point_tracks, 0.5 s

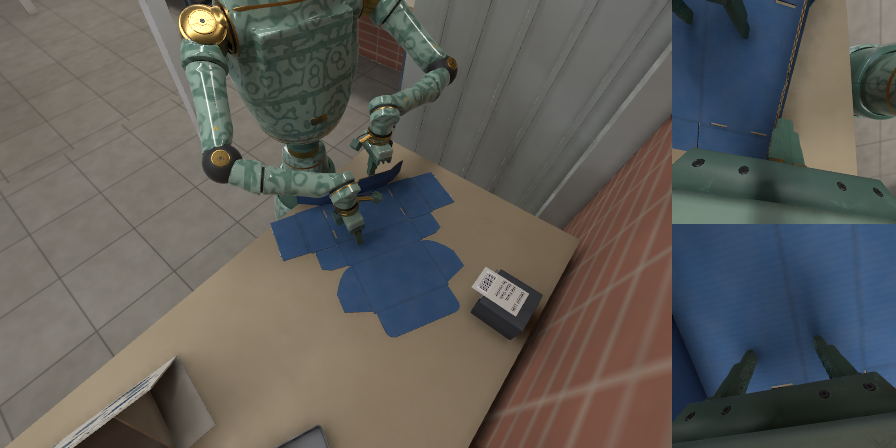R 53 17 996, 18 52 84, 38 75 -55, 80. L 110 -167 1035, -9 63 77, -38 -74 56, 0. Base. Camera 836, -2 -58 -81
0: (346.5, 206.5, 0.896)
1: (345.8, 216.6, 1.023)
2: (359.3, 241.5, 0.969)
10: (377.0, 138.5, 0.943)
11: (368.6, 168.0, 1.041)
12: (371.4, 172.1, 1.030)
base: (0.000, 0.000, 0.000)

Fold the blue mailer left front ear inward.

0: (346.1, 208.8, 0.903)
1: (345.4, 218.5, 1.030)
2: (358.7, 243.4, 0.976)
10: (385.3, 118.8, 0.997)
11: (380.3, 148.2, 1.099)
12: (385.4, 154.2, 1.077)
